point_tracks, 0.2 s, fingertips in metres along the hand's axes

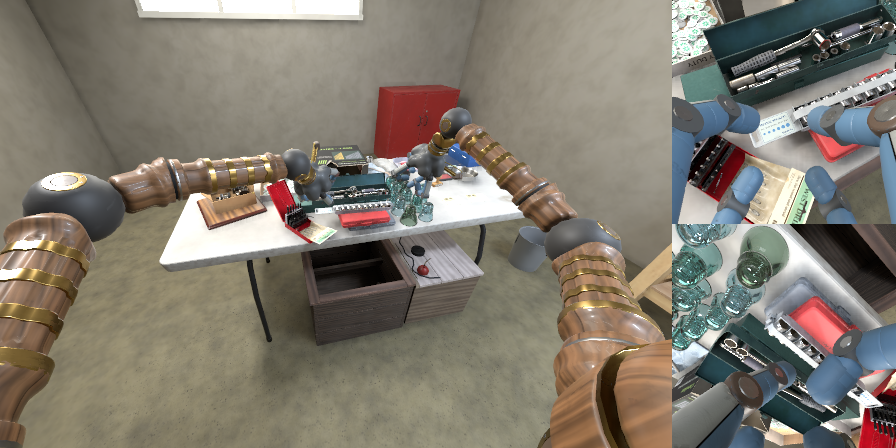R 282 -151 948, -19 47 86, -97 2 -23, 14, tips 0 0 178, 34 0 132, 0 34 132, -34 0 132. L -53 -131 928, 19 8 98, 80 -59 -11, 60, tips 0 40 179, 40 0 179, 0 -40 179, -40 0 179. Camera 669, 0 -80 -60
0: (425.3, 161.7, 0.845)
1: (413.4, 183.3, 0.952)
2: (405.3, 183.2, 0.944)
3 thumb: (0.000, 0.000, 0.178)
4 index: (0.034, 0.000, 0.132)
5 middle: (0.000, 0.034, 0.132)
6 ring: (-0.034, 0.000, 0.132)
10: (311.6, 179.8, 0.811)
11: (329.4, 181.3, 0.924)
12: (312.2, 194.4, 0.932)
13 thumb: (0.000, 0.040, 0.179)
14 index: (0.040, 0.000, 0.179)
15 middle: (0.000, -0.040, 0.179)
16 ring: (-0.040, 0.000, 0.179)

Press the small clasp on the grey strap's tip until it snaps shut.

0: (425.7, 161.4, 0.844)
1: (413.6, 183.4, 0.950)
2: (405.5, 183.2, 0.942)
3 thumb: (0.000, 0.001, 0.178)
10: (305.7, 179.1, 0.791)
11: (324.7, 181.3, 0.904)
12: (307.2, 194.5, 0.912)
15 middle: (0.000, -0.040, 0.178)
